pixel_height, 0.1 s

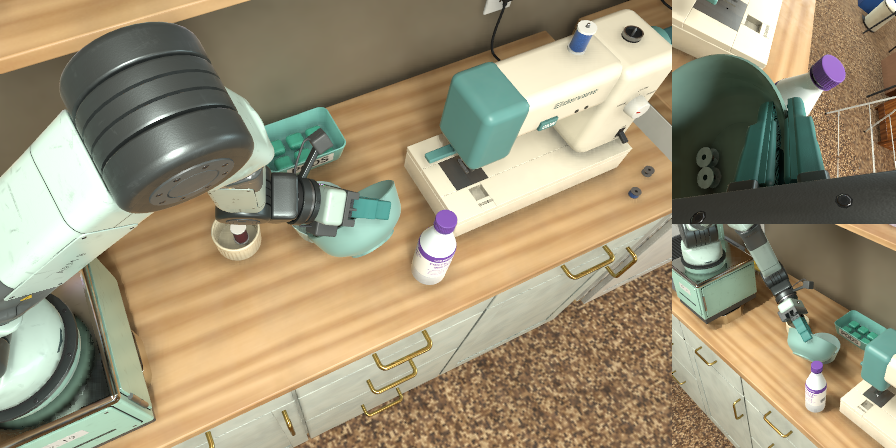R 65 688 415, 83 51 21, 53 -63 -57, 9. Camera 892, 0 87 49, 100 0 0

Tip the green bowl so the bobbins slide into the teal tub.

R369196208489496492491
